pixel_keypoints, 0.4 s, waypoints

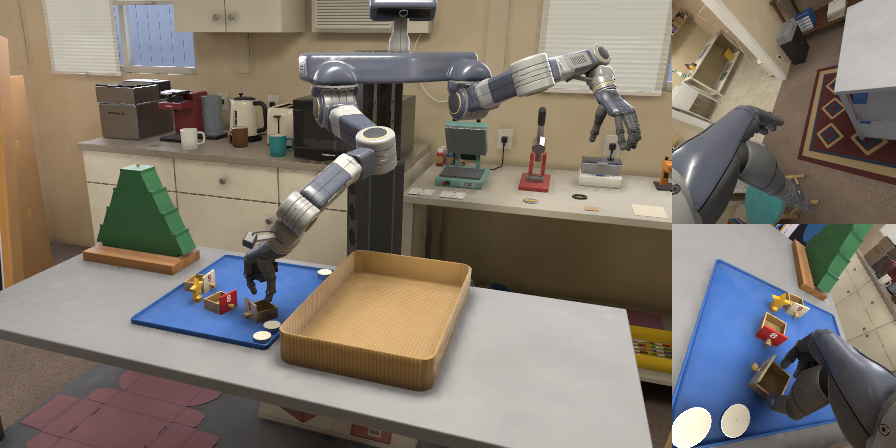R -167 152 1315, -1 95 32, -70 -23 68, 22, tips 15 20 124, 16 72 125, 6 43 73, -10 41 65, -22 39 59. L 735 -222 1600, 0 95 32, -32 -30 90, 96, tips 15 12 123, 21 -106 124, 4 -106 125, -13 -107 122, -28 -104 102. Base. Camera 629, 0 -95 -32

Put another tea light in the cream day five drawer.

R428533477440612483420607472t500496501i500506501m500501501r500499501l501500501 L776309500754371500785382500 B500500500
